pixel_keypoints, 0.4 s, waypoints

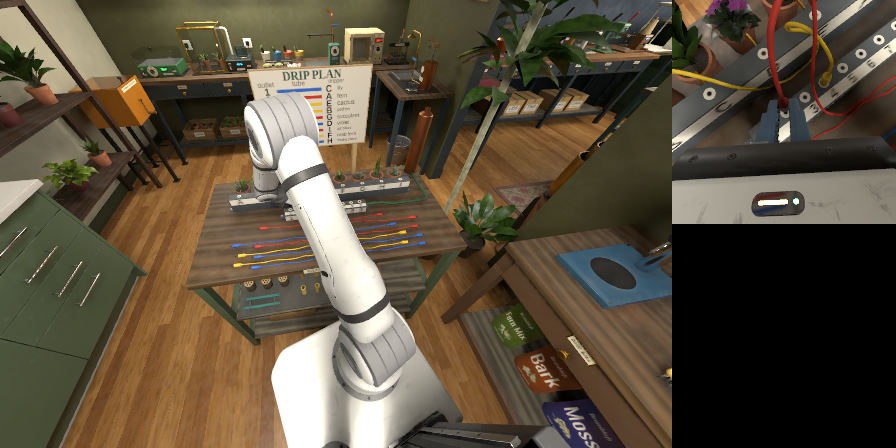R -161 -98 915, 26 6 96, 91 32 -27, 11. Base. Head -26 49. Camera 719, 0 -66 -75

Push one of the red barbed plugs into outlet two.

R446464526459469521463471524 B500500500
